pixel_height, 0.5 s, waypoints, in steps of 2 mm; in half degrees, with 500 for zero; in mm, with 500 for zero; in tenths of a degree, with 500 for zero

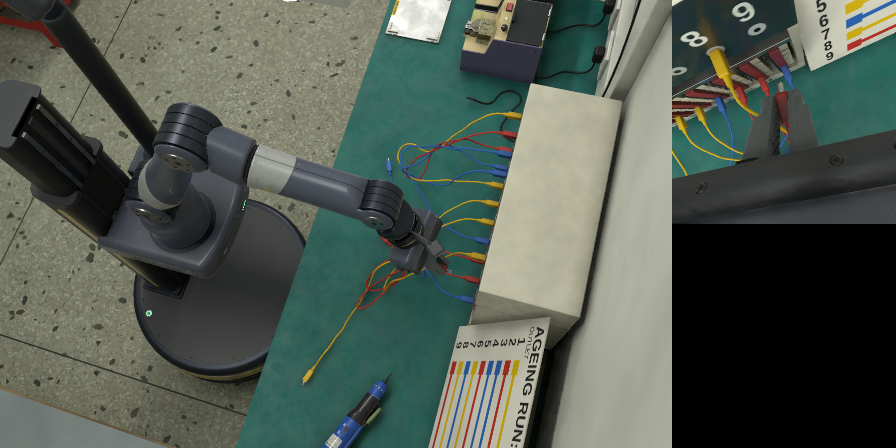R 56 1251 402, 46 86 -22, -44 1 -90, 11. Base. Camera 2248, -11 92 37, 99 11 0

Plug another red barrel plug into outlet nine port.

R457274491494483489489 B500500500
